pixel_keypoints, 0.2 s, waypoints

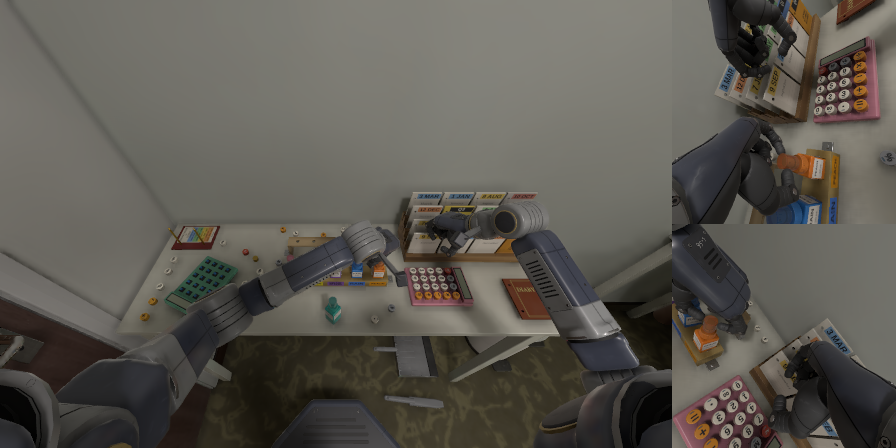R 281 59 674, 0 67 74, -42 -67 61, 15, tips 18 25 107, 17 67 108, 7 44 74, -10 41 66, -21 39 60. L 124 99 700, -12 53 84, -77 49 -42, 11, tips 18 -28 107, 19 -64 108, 7 -45 63, -10 -43 56, -22 -42 51. Base. Head 0 48. Camera 694, 0 -67 -74

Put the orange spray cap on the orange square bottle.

R615485500605539496595521504t500500500i500500500m500500499r500500500l500500499 L555520500537556497546545503t499504500i499496500m500501506r500501504l500501504 B500500500 E500500
